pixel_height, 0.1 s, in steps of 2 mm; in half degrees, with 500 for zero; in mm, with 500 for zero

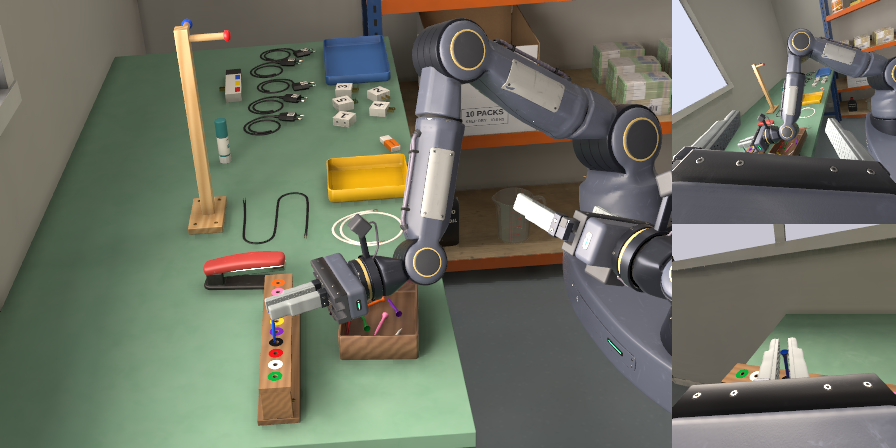R -141 813 1168, -94 8 -32, -32 1 95, 10. L 227 593 1015, -44 7 89, 83 41 38, 110. Camera 1789, -3 50 86, 100 7 0

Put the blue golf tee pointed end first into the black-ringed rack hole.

R275310485500500500497 L563210598500500500500
